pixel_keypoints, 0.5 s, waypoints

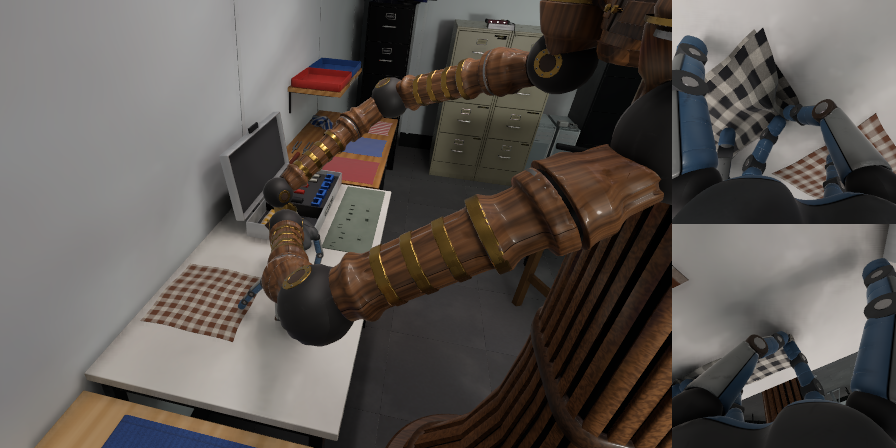R -86 141 1260, 25 80 54, 96 -27 -5, 0, tips 0 -5 180, 128 0 170, -2 14 181, -127 0 172. L -131 245 1096, -6 85 53, -21 51 -83, 2, tips 0 12 176, 127 0 172, 0 -9 175, -128 0 171. Base. Camera 1640, 6 -85 -53

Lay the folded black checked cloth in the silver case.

R458521501463569501476563500t500483499i518500487m503507497r481500486 L448587494445649481452627508t500516503i518500486m500482504r483500486 B500500500
